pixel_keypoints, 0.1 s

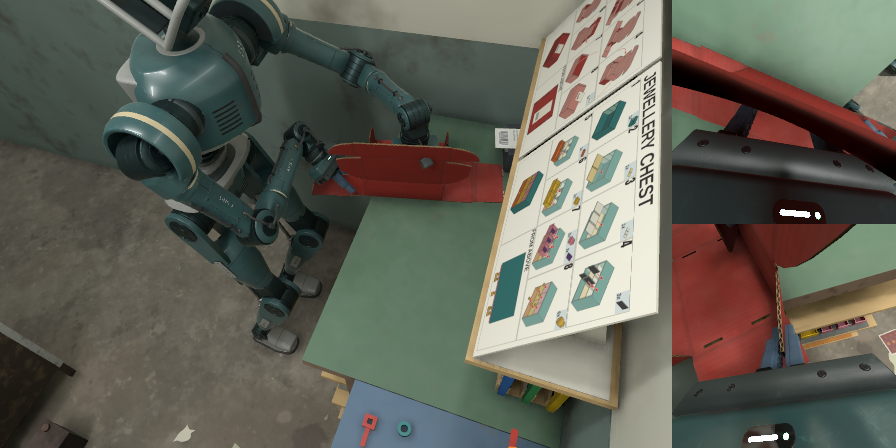R 45 -104 1343, 71 64 28, -45 72 -53, 6. L 210 -128 1257, 15 59 79, -99 9 12, 66. Base. Camera 1041, -11 -58 -81

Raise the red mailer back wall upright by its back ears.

R486401500518440500516446504 L579378503564430502594426505 B501500500
